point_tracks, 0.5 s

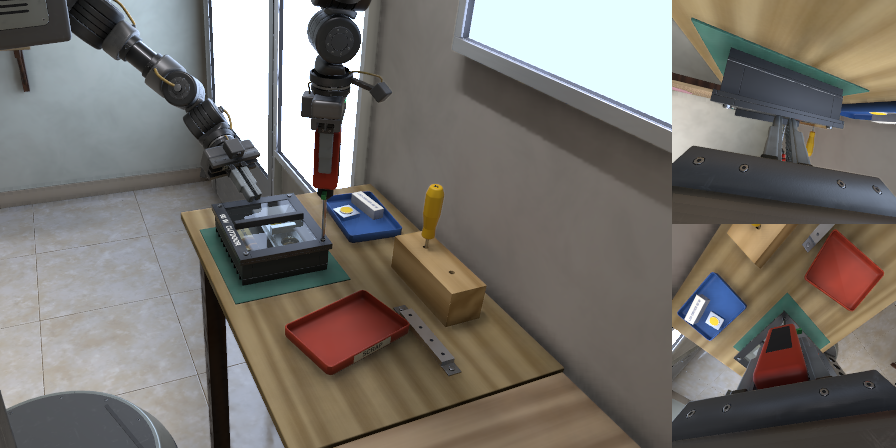R -16 -110 1044, -6 86 50, -10 50 -86, 42. L -169 -61 1237, 53 77 -36, 78 -28 56, 7. Base. Camera 658, 6 -86 -50
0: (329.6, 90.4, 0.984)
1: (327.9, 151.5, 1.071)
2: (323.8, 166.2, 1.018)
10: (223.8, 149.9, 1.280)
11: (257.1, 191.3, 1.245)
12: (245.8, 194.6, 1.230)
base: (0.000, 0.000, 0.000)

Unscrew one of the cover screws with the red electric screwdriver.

0: (331.0, 96.7, 0.988)
1: (328.1, 158.0, 1.071)
2: (324.7, 170.5, 1.027)
10: (224.6, 151.9, 1.283)
11: (257.8, 194.0, 1.250)
12: (245.8, 197.4, 1.234)
